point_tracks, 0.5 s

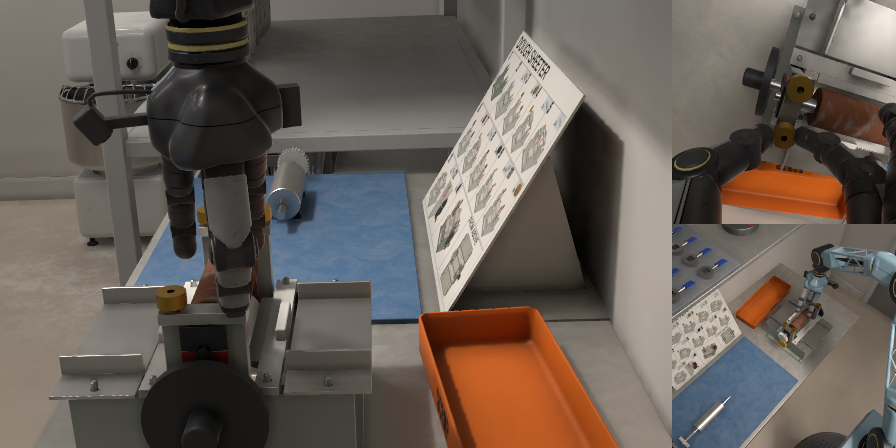R -85 43 777, 5 93 36, -21 -34 92, 17, tips 0 -21 176, 30 98 175, 0 19 178, -30 95 176. Camera 503, -4 -94 -35
0: (215.7, 131.7, 0.734)
1: (231.7, 285.6, 0.760)
2: (226.7, 267.7, 0.794)
3: (0.000, -0.021, 0.176)
4: (0.030, 0.098, 0.175)
5: (0.000, 0.019, 0.178)
6: (-0.030, 0.095, 0.176)

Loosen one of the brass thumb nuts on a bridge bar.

0: (215.8, 126.7, 0.733)
1: (240.2, 274.4, 0.770)
2: (218.1, 269.9, 0.780)
3: (0.000, -0.013, 0.173)
4: (0.030, 0.097, 0.175)
5: (0.000, 0.005, 0.173)
